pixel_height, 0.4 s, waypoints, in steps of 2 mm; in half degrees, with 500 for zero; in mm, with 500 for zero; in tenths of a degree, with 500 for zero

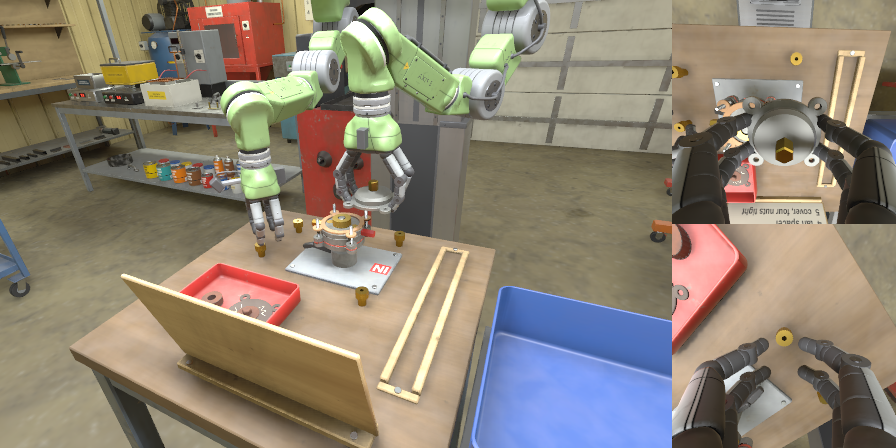R -166 376 686, 0 100 0, -38 0 93, 32, tips 19 -24 146, 18 24 147, -18 24 146, -18 -24 147. L 53 279 623, 1 100 0, 89 -1 -45, 69, tips 19 43 146, 18 -42 147, -18 -42 146, -18 42 146. Base. Camera 1251, -3 47 88, 100 5 0

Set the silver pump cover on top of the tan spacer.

R266231437500500500499t500500500i500500500m500500500r500500500 L340202478500500501486t500478496i500531493m500531493r500468493 B500500500
